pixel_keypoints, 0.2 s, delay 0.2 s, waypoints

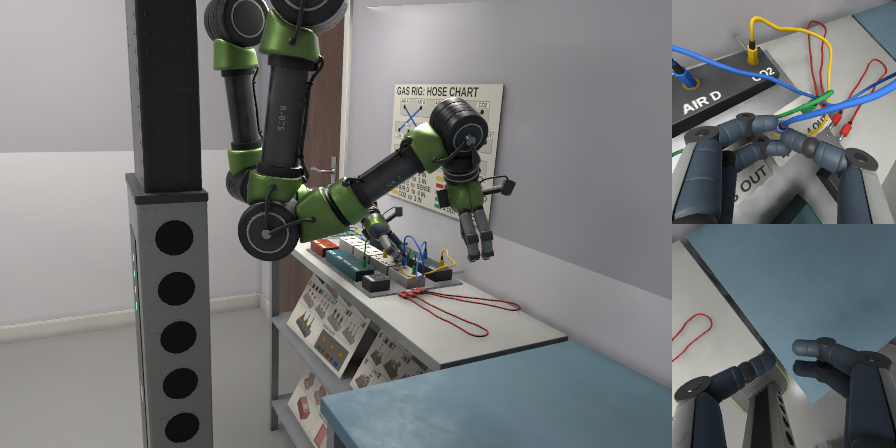R 246 63 901, 21 98 1, -8 2 -100, 16, tips 0 -17 130, 12 16 131, -12 16 130. L 179 100 1393, 59 80 -14, -28 4 -96, 0, tips 0 6 127, 12 -14 133, -12 1 127. Base. Camera 1334, 3 -97 -24

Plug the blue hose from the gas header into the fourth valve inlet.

R626451500638551503642554497t500498500i500501500m500499499 L537504502564558502565557502t500484487i500520488m500507495 B500500500
